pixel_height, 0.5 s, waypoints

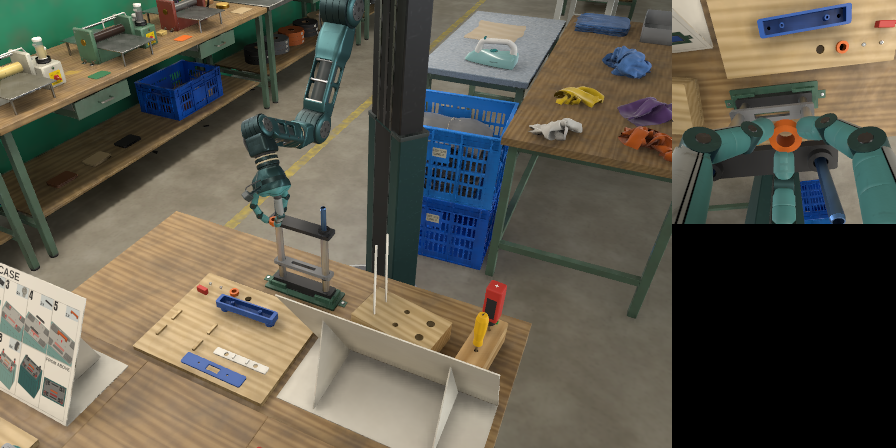R -178 855 1214, 0 100 0, -44 0 90, 23, tips 0 -19 152, 18 11 152, -17 10 152. Base. Camera 1166, -1 59 81, 100 2 0

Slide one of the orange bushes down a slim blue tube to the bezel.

R322192370500522499485t500506498i492499497m506498498 B500500500
